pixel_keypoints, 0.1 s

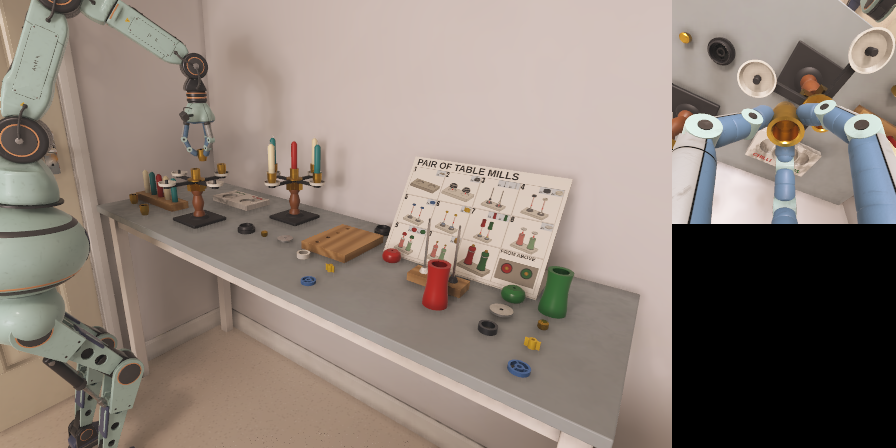R -423 -229 1289, -1 94 33, -78 -21 59, 22, tips 0 -18 145, 18 10 145, -15 10 145. Base. Camera 475, 3 -94 -33

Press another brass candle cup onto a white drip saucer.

R353331537361389535353387538t500533478i459479465m537476466 B500500500
